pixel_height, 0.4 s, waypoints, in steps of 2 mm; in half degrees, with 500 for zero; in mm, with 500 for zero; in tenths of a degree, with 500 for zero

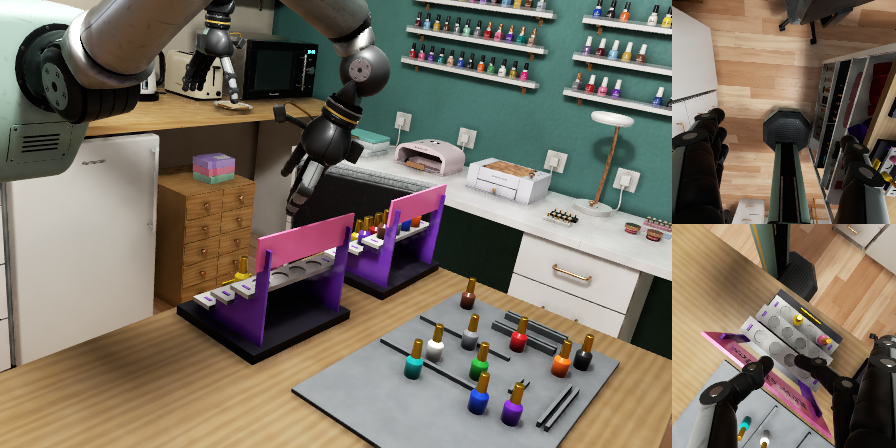R -26 306 914, -35 94 1, -5 -3 100, 23, tips 0 -21 145, 23 100 131, 0 19 147, -23 99 133. L -269 239 1469, 0 100 0, 79 0 -61, 126, tips 0 76 145, 23 -74 147, 0 -74 147, -23 -74 147. Base. Camera 1397, 5 34 94, 99 -14 0

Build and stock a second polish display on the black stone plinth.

R379239536498494499501t500500500i500503497m500500500r500504496 L212090579 B500500500
